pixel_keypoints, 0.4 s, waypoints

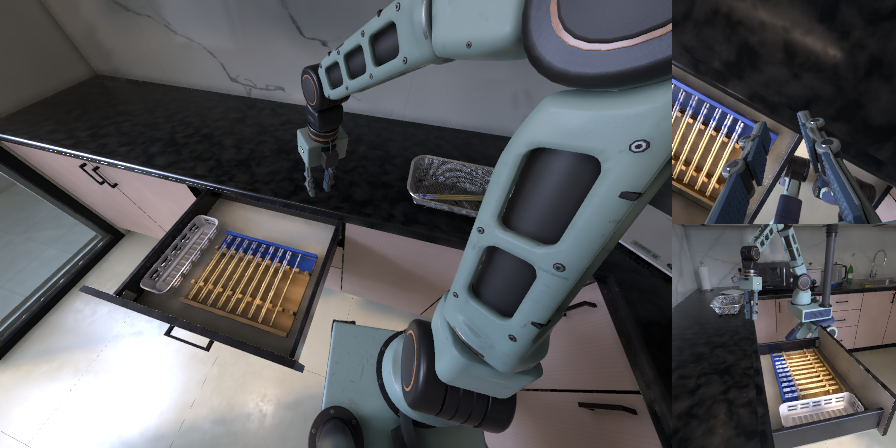R -47 -105 627, -11 47 88, 89 -35 29, 35. Base. Camera 1349, 0 -58 -81

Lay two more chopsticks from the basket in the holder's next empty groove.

R547366508529429488539416505 B500500500
